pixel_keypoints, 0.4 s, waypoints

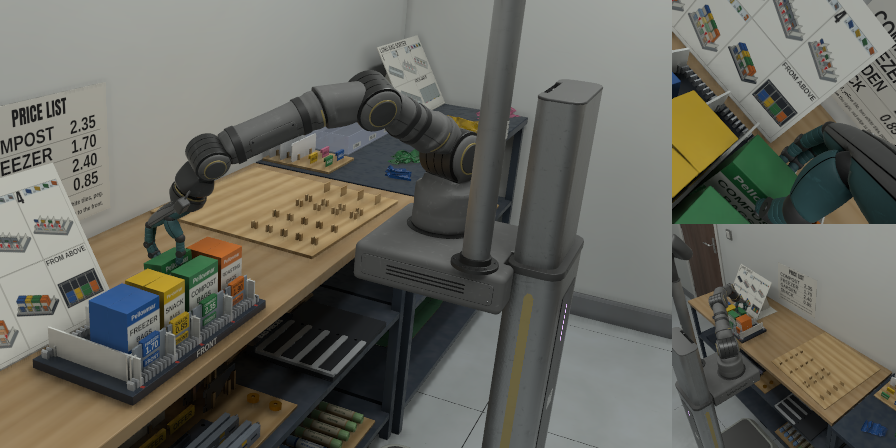R -304 62 1488, 7 95 30, -90 -7 44, 34, tips 13 16 104, 17 62 105, 3 62 105. Base. Camera 757, 6 -93 -36

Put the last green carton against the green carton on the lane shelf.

R324458501342556503324553498t500506499i500496500m500497499 B500500500
